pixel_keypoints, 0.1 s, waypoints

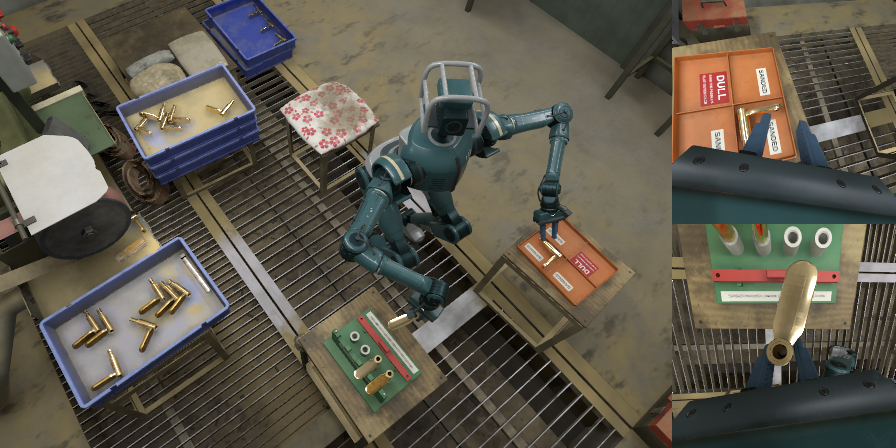R 279 319 1607, -20 51 84, -76 -62 20, 27. L 858 52 1843, 16 90 41, -97 21 -9, 37. Base. Camera 2259, 2 -48 -88

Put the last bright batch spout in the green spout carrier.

R558621494550656480544652476 L718477520712518525722508530 B501501500
